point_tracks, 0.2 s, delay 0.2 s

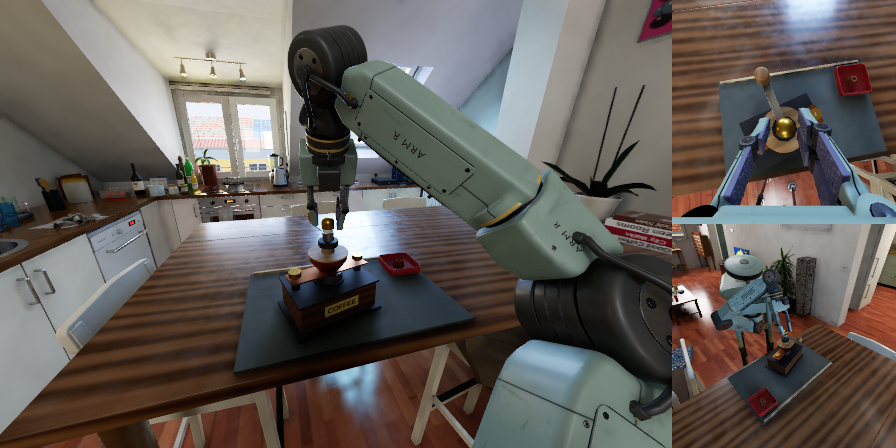R -17 -16 438, -3 67 74, 100 -3 7, 35. Base. Head 13 19. Camera 352, 0 -95 -32
0: (326.7, 161.4, 0.349)
1: (312.1, 215.4, 0.436)
2: (340.4, 214.6, 0.440)
base: (0.000, 0.000, 0.000)
head: (0.226, 0.331)

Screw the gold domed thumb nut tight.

0: (352.8, 160.6, 0.371)
1: (317.6, 218.5, 0.419)
2: (336.0, 211.9, 0.460)
